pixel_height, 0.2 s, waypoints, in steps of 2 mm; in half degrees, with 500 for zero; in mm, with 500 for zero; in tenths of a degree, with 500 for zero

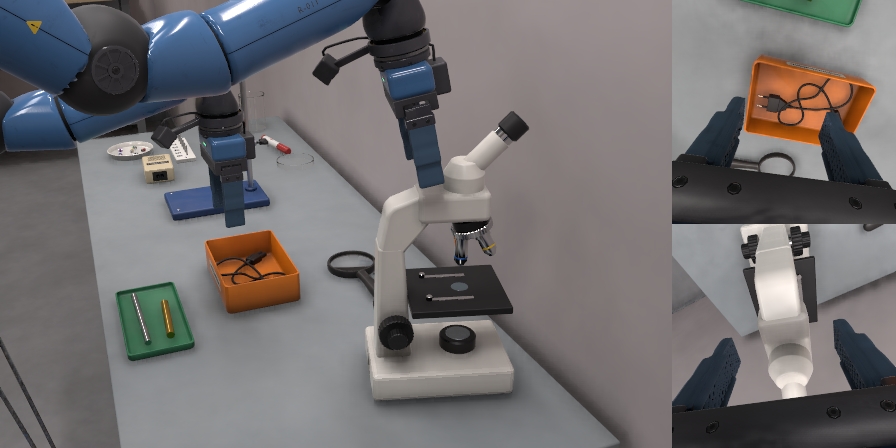R 94 308 864, 20 98 1, -7 0 100, 88. L -178 453 1079, 0 100 0, -36 0 93, 70. Base. Camera 1411, -1 41 91, 100 3 0

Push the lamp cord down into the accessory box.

R421160551 L227206481499500500500 B500500500
